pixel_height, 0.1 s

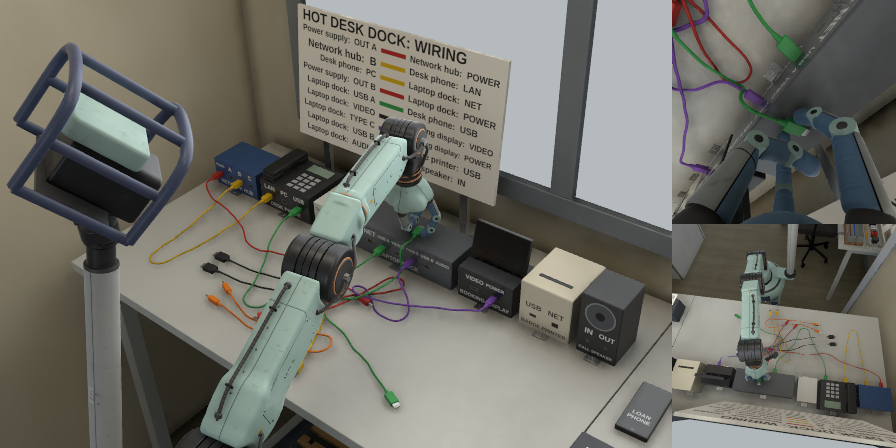R 92 1089 1482, 8 99 12, 52 -14 84, 31, tips 0 28 102, 18 11 147, -18 10 147. Base. Camera 1179, -4 58 81, 100 7 0

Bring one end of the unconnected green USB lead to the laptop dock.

R413231090500500500501i500500500m500500500 B500500500
